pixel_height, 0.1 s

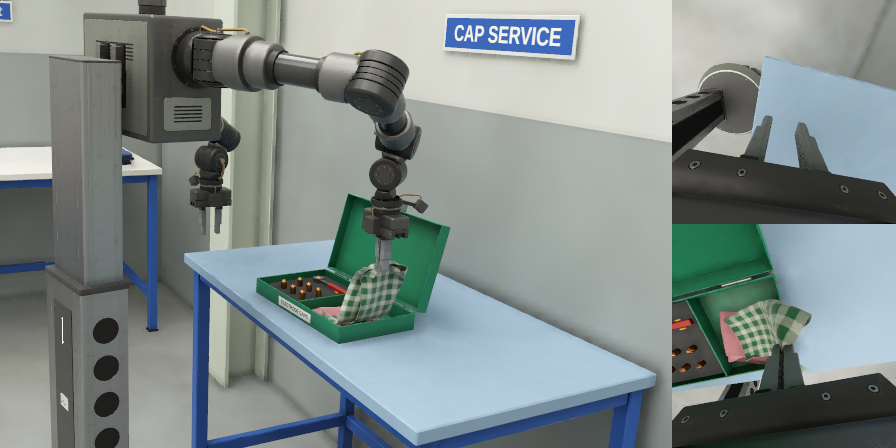R 130 493 1708, 0 100 0, 54 0 -84, 3. L -335 573 2264, 0 100 0, 86 0 50, 32. Base. Camera 659, 1 23 97, 100 -5 0

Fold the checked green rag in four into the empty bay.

R381267161500500500497 L209229086 B500500500
